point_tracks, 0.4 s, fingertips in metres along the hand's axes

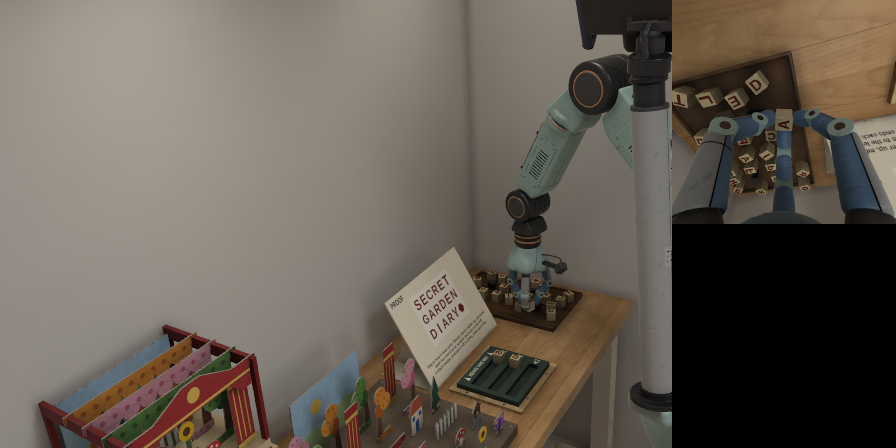R 454 181 1741, 10 91 39, -98 16 -11, 17, tips 0 -19 146, 16 10 146, -11 6 145. Base. Camera 943, -10 -92 -39
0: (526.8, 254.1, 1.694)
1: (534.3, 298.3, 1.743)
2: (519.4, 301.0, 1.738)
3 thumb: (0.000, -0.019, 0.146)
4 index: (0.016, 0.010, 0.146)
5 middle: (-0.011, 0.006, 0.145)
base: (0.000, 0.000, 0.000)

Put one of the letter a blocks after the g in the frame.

0: (523.1, 259.6, 1.642)
1: (526.4, 304.7, 1.694)
2: (519.9, 308.1, 1.683)
3 thumb: (0.000, -0.016, 0.145)
4 index: (0.012, 0.007, 0.144)
5 middle: (-0.009, 0.005, 0.144)
